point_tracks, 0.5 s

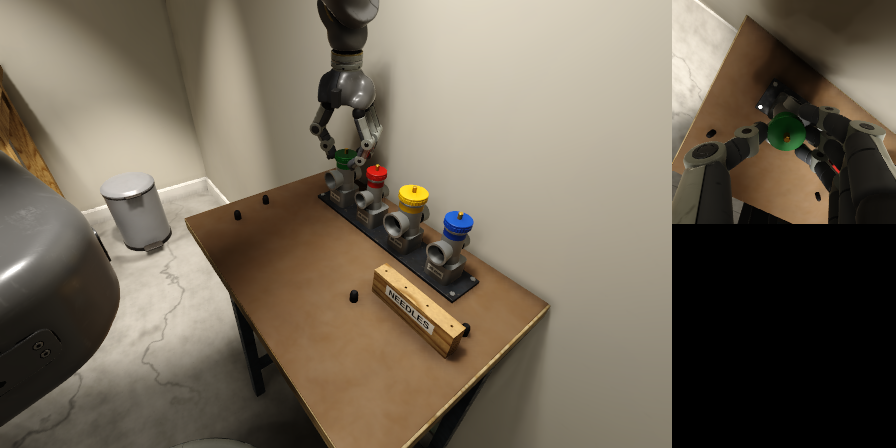R 20 -159 738, 0 77 64, 94 23 -27, 44, tips 0 -32 176, 30 27 177, 0 35 179, -30 27 177. Camera 458, 3 -79 -61
0: (345.1, 96.3, 0.661)
1: (330.5, 148.7, 0.747)
2: (357.6, 153.6, 0.730)
3: (0.000, -0.032, 0.176)
4: (0.030, 0.027, 0.177)
5: (0.000, 0.035, 0.179)
6: (-0.030, 0.027, 0.177)

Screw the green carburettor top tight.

0: (344.9, 95.3, 0.668)
1: (342.8, 146.5, 0.759)
2: (346.4, 155.6, 0.721)
3: (0.000, -0.027, 0.175)
4: (0.030, 0.027, 0.178)
5: (0.000, 0.026, 0.177)
